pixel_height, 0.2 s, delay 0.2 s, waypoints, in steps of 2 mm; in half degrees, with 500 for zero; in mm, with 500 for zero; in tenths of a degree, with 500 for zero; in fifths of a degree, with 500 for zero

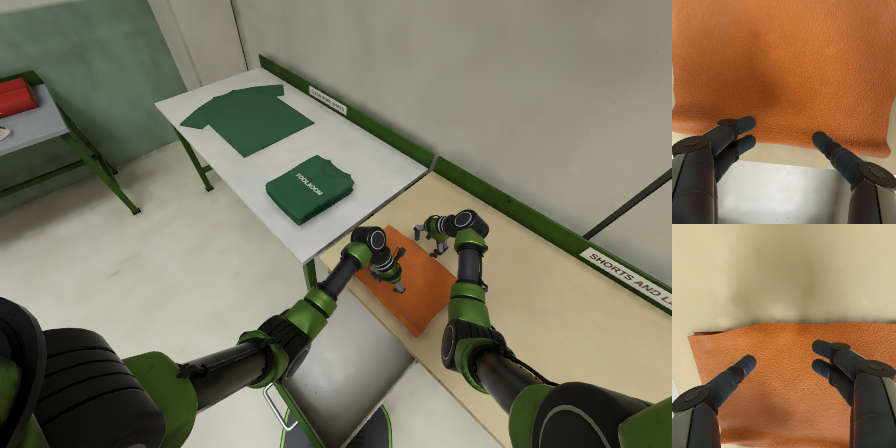R 328 824 527, -3 99 10, 66 9 -74, 60, tips 0 -39 146, 12 38 147, -12 38 147. L 168 825 383, 14 98 14, 68 0 -73, 60, tips 0 39 145, 12 -38 147, -12 -38 147. Base. Head 4 53. Camera 1727, 0 80 60, 100 0 0

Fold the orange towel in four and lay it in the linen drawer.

R425245448500500500501t500500500i500500500m500500500 L385281448500499499501t500501500i500500500m500500500 B500500500
